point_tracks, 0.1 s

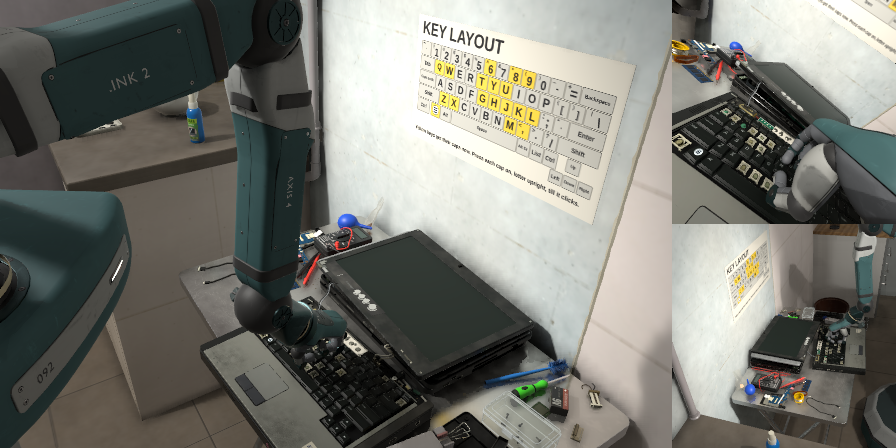R -29 225 910, -8 78 61, 81 -31 50, 6, tips 18 31 106, 18 60 108, 7 43 69. Base. Camera 695, 0 -86 -51
0: (322.5, 308.6, 0.836)
1: (311.3, 361.7, 0.904)
2: (324.1, 355.0, 0.917)
3: (0.018, 0.031, 0.106)
4: (0.018, 0.060, 0.108)
5: (0.007, 0.043, 0.069)
base: (0.000, 0.000, 0.000)

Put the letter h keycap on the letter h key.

0: (324.7, 309.8, 0.835)
1: (314.3, 362.8, 0.903)
2: (326.3, 356.4, 0.915)
3: (0.018, 0.032, 0.106)
4: (0.018, 0.058, 0.107)
